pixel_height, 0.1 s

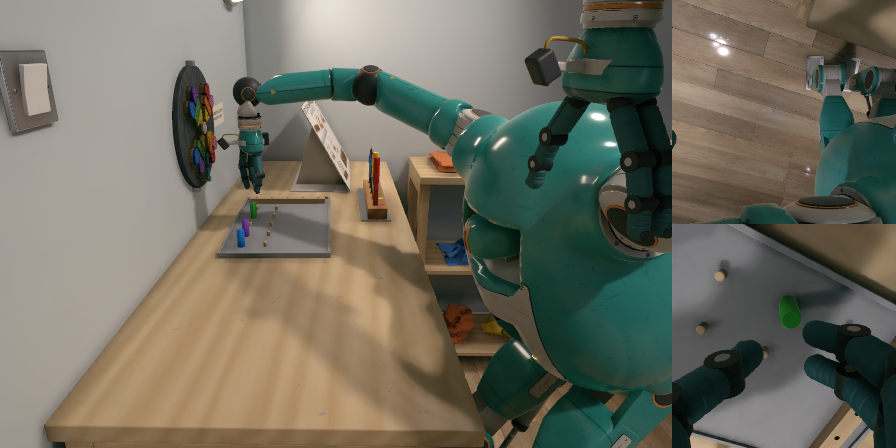R -213 340 1199, 0 100 5, -50 -4 87, 23, tips 0 -21 146, 12 19 146, -12 20 147. L 237 132 432, 0 100 0, -25 0 97, 126, tips 0 75 145, 12 -74 147, -12 -74 147. Base. Camera 441, 0 35 94, 100 0 0

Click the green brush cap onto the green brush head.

R251191081500497501501t500500500i500500500m500500500 L585194310 B500500500
